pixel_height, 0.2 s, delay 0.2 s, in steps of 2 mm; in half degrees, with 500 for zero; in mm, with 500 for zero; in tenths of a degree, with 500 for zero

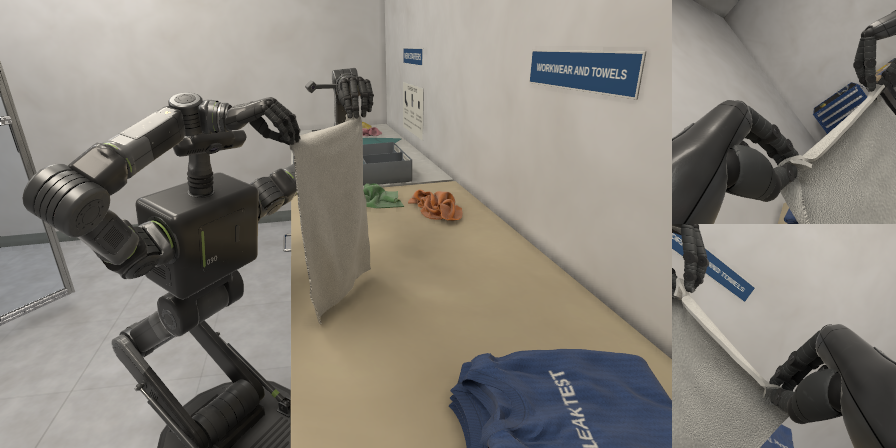R -104 182 954, 71 71 -4, 70 -71 -4, 0, tips 14 38 124, 21 52 126, 4 52 126, -12 47 122, -28 49 109. L 30 167 1125, 8 71 -70, -8 71 70, 0, tips 14 -39 123, 22 -54 126, 7 -54 127, -13 -48 121, -28 -49 109. Base. Camera 1458, -2 37 93, 100 6 0

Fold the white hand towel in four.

R305149627t505535481i498478490m501489494r500500500l500500500 L364123635500500500499t505468484i497521490m498514492r500500501l500499500 B500500500
